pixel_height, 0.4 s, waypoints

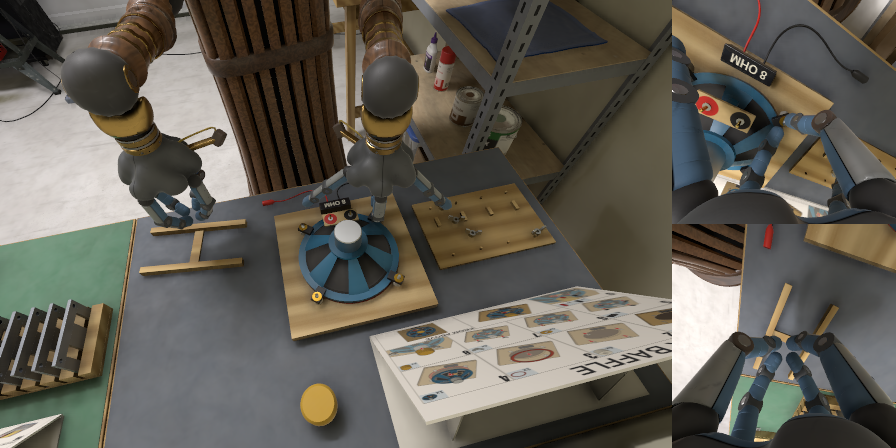R -313 518 386, 0 100 0, -30 0 -95, 17, tips 0 -18 179, 18 0 179, 0 18 178, -18 0 179. L 62 559 416, 0 100 0, 5 0 100, 10, tips 0 15 179, 145 0 158, 0 -14 178, -144 0 160. Base. Camera 621, -3 83 56, 100 4 0

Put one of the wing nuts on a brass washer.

R190210103t500500500i500500500m500500500r500500500 L376205068500500500502t500501499i501500499m500499500r498500498 B500500500
